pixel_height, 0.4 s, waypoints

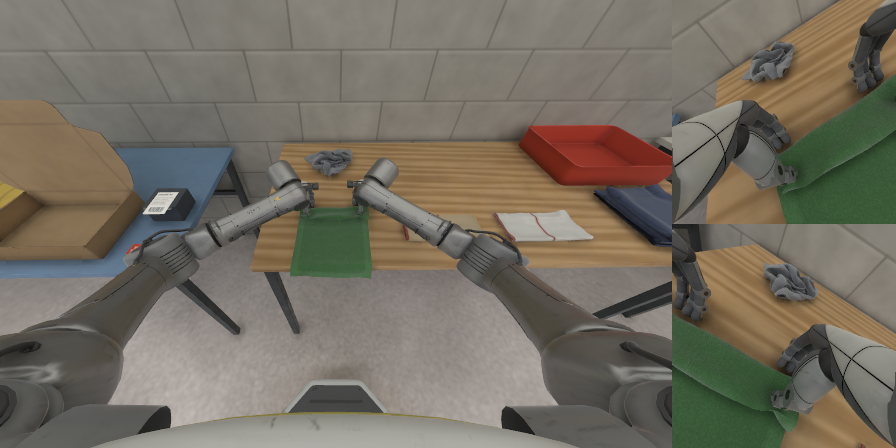R 82 601 613, -14 99 -11, -6 10 99, 38, tips 14 23 134, 25 78 135, 6 78 135, -11 78 131. L -101 600 603, 14 98 -10, -4 -10 -99, 38, tips 14 -24 134, 25 -78 135, 7 -78 135, -12 -78 132. Base. Head 0 49. Camera 622, 0 75 66, 100 0 0

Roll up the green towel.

R356206019498500500491t501505500i500497500m500495500r500495500 L308208020497500500489t501494500i500505500m500505500r500506500 B500500500
